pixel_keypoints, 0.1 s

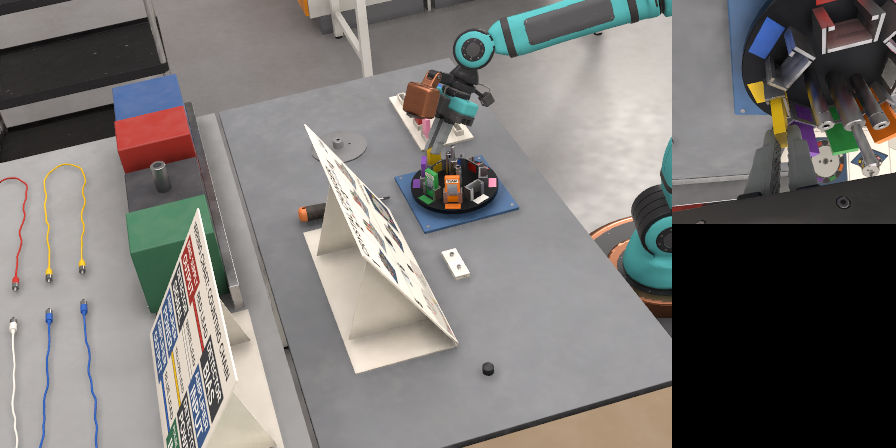R 210 -166 1918, -35 89 28, 60 44 -67, 9. Camera 2041, -12 -78 -62

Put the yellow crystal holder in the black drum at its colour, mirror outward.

R617308501589379502602390498
